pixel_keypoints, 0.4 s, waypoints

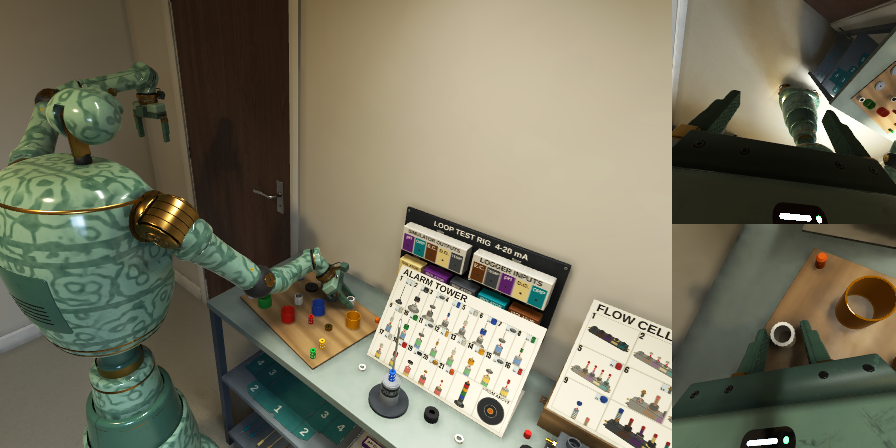R 51 274 1446, 62 73 28, -13 45 -88, 43. L -668 -323 1487, -5 88 47, 91 23 -34, 110. Base. Camera 943, 4 -88 -46

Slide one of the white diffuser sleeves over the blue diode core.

R492577499514607494512618505 L313318500
